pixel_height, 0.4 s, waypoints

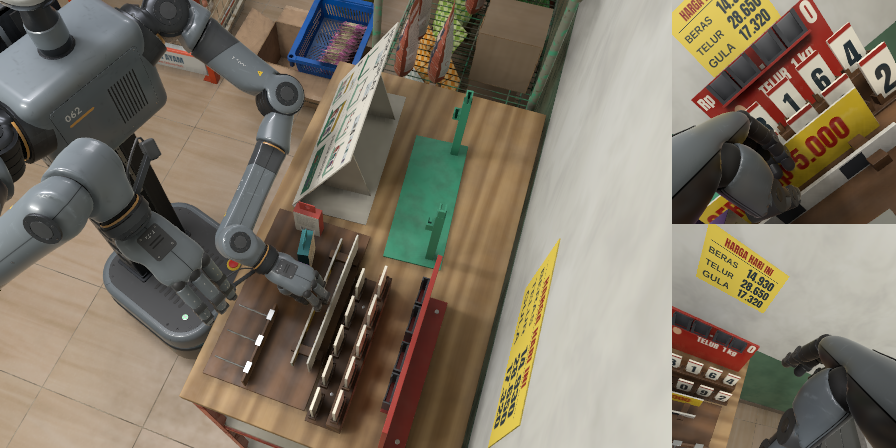R -220 800 346, 0 100 0, 79 0 -61, 96, tips 17 -13 122, 29 106 123, 6 107 125, -18 107 121. L -79 1257 481, 33 93 -12, -86 35 36, 17, tips 17 -30 124, 25 -63 125, 6 -64 125, -13 -40 67. Camera 1323, -2 88 47, 100 2 0

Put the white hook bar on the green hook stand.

R193276524 L311304042500501497501t500500501i500500500m500500500r500500501
